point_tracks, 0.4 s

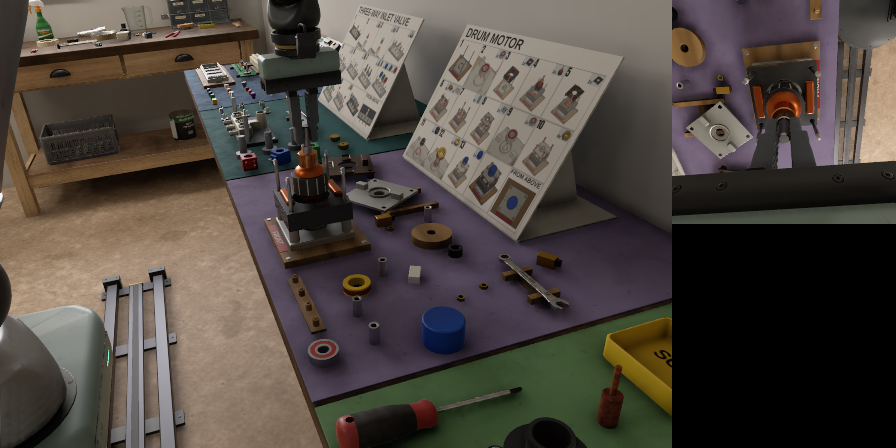R -46 -137 842, 7 88 46, -95 20 -24, 11. Camera 442, -7 -89 -46
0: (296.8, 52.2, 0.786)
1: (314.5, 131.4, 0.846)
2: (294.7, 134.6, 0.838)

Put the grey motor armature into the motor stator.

0: (297.2, 64.8, 0.795)
1: (311.3, 143.1, 0.852)
2: (298.5, 145.3, 0.847)
